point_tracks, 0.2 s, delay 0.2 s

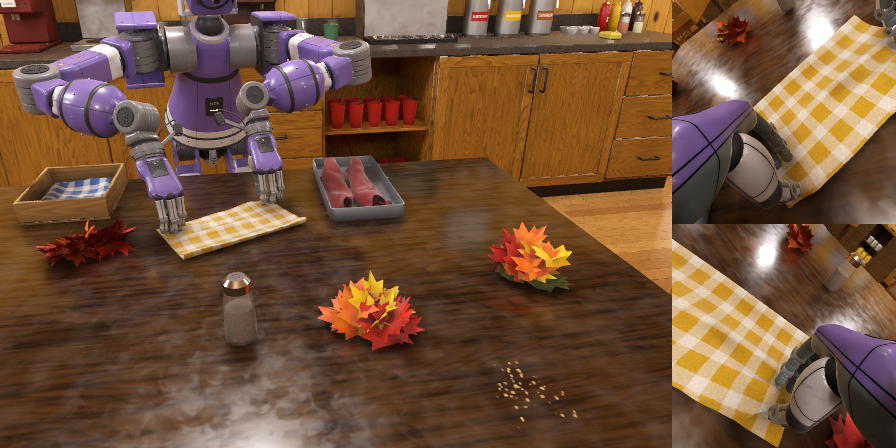R -343 -5 1099, -5 86 51, 57 45 -69, 23, tips 15 28 124, 21 66 126, 4 66 126, -13 66 122. L -172 -68 1227, -5 84 54, -43 -51 75, 23, tips 15 -28 125, 21 -66 125, 4 -65 125, -12 -66 121. Base. Camera 1258, 0 -90 -44
0: (165.6, 168.6, 1.038)
1: (168.4, 216.1, 1.114)
2: (175.7, 225.1, 1.084)
3: (0.015, 0.028, 0.124)
4: (0.021, 0.066, 0.126)
5: (0.004, 0.066, 0.126)
6: (-0.013, 0.066, 0.122)
10: (260.3, 147.2, 1.163)
11: (258.7, 190.0, 1.243)
12: (264.6, 198.5, 1.211)
13: (0.015, -0.028, 0.125)
14: (0.021, -0.066, 0.125)
15: (0.004, -0.065, 0.125)
16: (-0.012, -0.066, 0.121)
base: (0.000, 0.000, 0.000)

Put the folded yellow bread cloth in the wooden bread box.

0: (165.1, 166.4, 1.038)
1: (167.6, 213.7, 1.115)
2: (175.5, 223.3, 1.083)
3: (0.015, 0.026, 0.124)
4: (0.021, 0.068, 0.126)
5: (0.004, 0.067, 0.125)
6: (-0.013, 0.068, 0.122)
10: (259.5, 145.5, 1.164)
11: (257.7, 188.1, 1.246)
12: (264.0, 197.1, 1.211)
13: (0.015, -0.026, 0.125)
14: (0.021, -0.067, 0.125)
15: (0.004, -0.067, 0.125)
16: (-0.012, -0.068, 0.121)
